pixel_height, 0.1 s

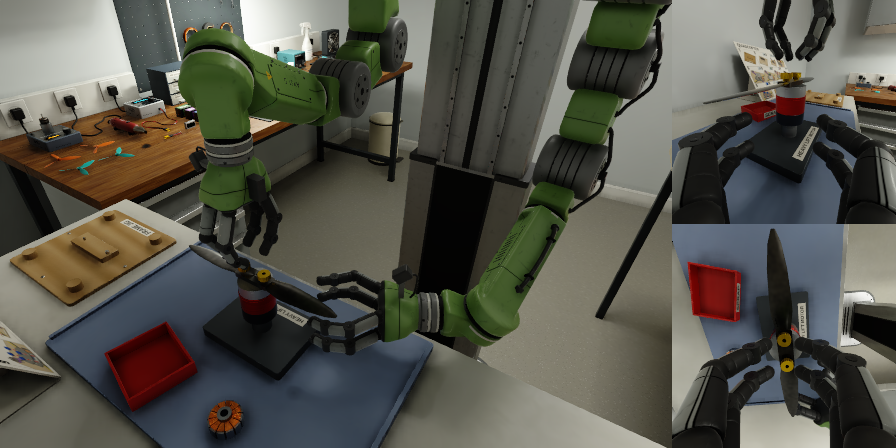R -136 360 468, -1 100 0, 61 1 79, 24, tips 18 -20 147, 18 20 146, -18 20 146, -18 -20 146. L -23 459 443, -100 4 9, 9 0 100, 72, tips 18 44 146, 18 -44 147, -18 -44 147, -18 44 147. Base. Camera 549, 0 56 83, 100 0 0

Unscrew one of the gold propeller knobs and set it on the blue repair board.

R251253187500502499501t500500500i500501500m500501500r500499500 L315300089500496505501t500499500i500500500m500500500r500500500 B500500500
